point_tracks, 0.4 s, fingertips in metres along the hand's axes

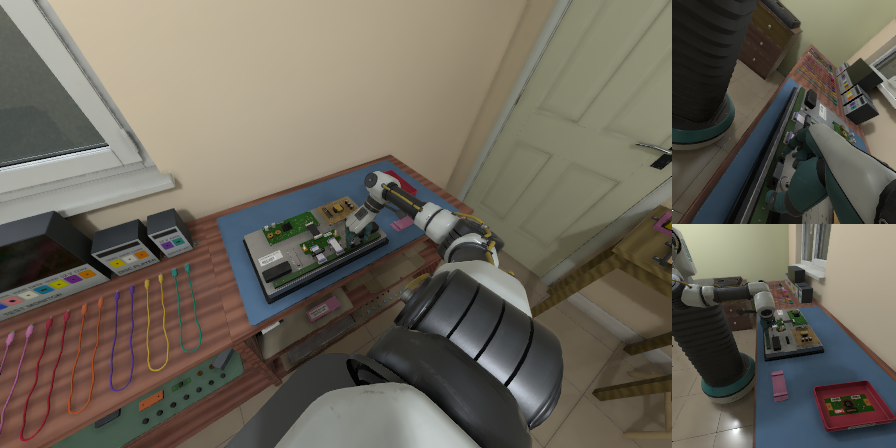R 78 63 813, -1 69 72, -87 36 -35, 38, tips 15 10 124, 15 83 125, 7 44 74, -10 40 66, -22 39 60. Base. Head -46 46. Camera 713, 0 -69 -72
0: (359.2, 216.8, 0.726)
1: (363.0, 237.3, 0.823)
2: (349.6, 243.4, 0.803)
3 thumb: (0.015, 0.010, 0.124)
4 index: (0.015, 0.083, 0.125)
5 middle: (0.007, 0.044, 0.074)
6 ring: (-0.010, 0.040, 0.066)
7 little: (-0.022, 0.039, 0.060)
base: (0.000, 0.000, 0.000)
head: (-0.798, 0.799)

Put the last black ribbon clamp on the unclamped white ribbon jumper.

0: (358.9, 218.5, 0.733)
1: (362.7, 238.7, 0.830)
2: (349.4, 244.7, 0.810)
5 middle: (0.006, 0.044, 0.075)
7 little: (-0.021, 0.040, 0.060)
